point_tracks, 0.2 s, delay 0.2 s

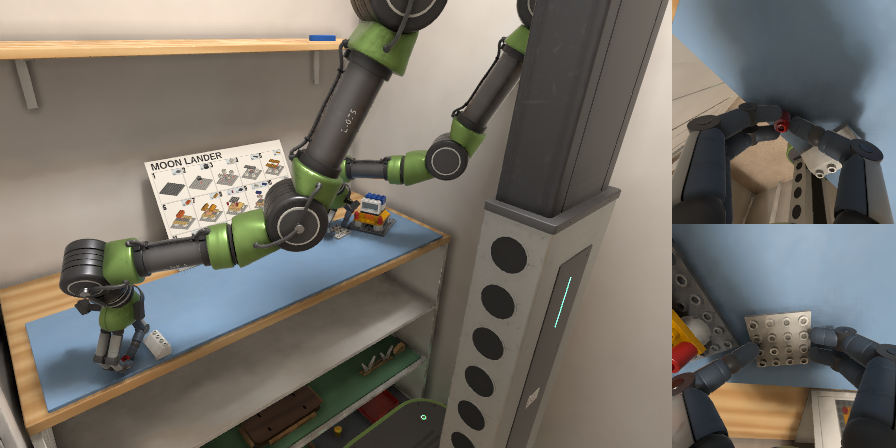R 2 23 1339, -3 90 44, -64 32 -70, 49, tips 0 -34 130, 12 32 131, -12 32 131. L -402 267 817, -6 96 28, 16 -27 95, 7, tips 0 13 130, 12 -11 131, -12 -11 131. Base. Camera 626, 3 -90 -44
0: (336.9, 194.8, 1.287)
1: (342.6, 226.6, 1.363)
2: (328.6, 233.9, 1.315)
3: (0.000, -0.034, 0.130)
4: (0.012, 0.032, 0.131)
5: (-0.012, 0.032, 0.131)
10: (120.5, 305.6, 0.783)
11: (130.1, 358.1, 0.830)
12: (121.2, 366.3, 0.804)
13: (0.000, 0.013, 0.130)
14: (0.012, -0.011, 0.131)
15: (-0.012, -0.011, 0.131)
base: (0.000, 0.000, 0.000)

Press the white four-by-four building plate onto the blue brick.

0: (336.9, 194.8, 1.287)
1: (340.6, 227.7, 1.356)
2: (330.7, 232.8, 1.322)
3: (0.000, -0.029, 0.129)
4: (0.012, 0.028, 0.130)
5: (-0.012, 0.028, 0.130)
10: (120.6, 305.8, 0.784)
11: (129.0, 359.3, 0.827)
12: (122.4, 365.3, 0.808)
13: (0.000, 0.008, 0.126)
14: (0.012, -0.008, 0.128)
15: (-0.012, -0.007, 0.128)
